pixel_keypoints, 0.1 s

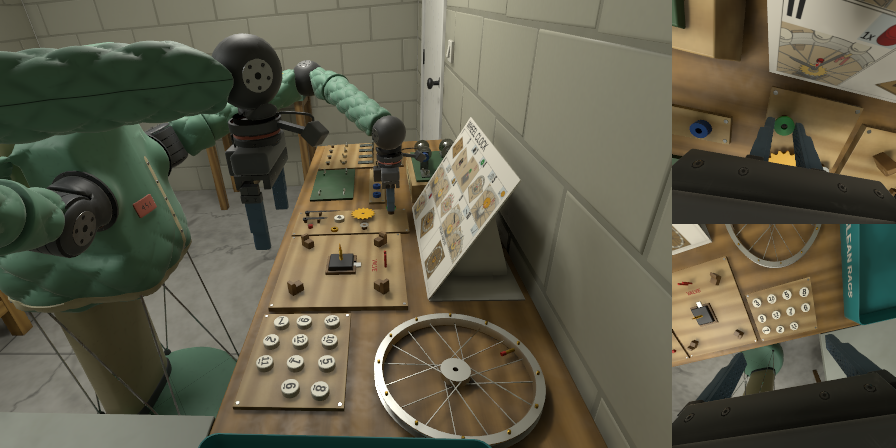R -94 -6 612, 8 87 48, -10 49 -87, 110. L 156 -57 1180, 9 87 48, -8 49 -87, 27. Base. Camera 559, -8 -87 -48

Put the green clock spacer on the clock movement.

R422375500 L550394480552457490552453471 B500500500
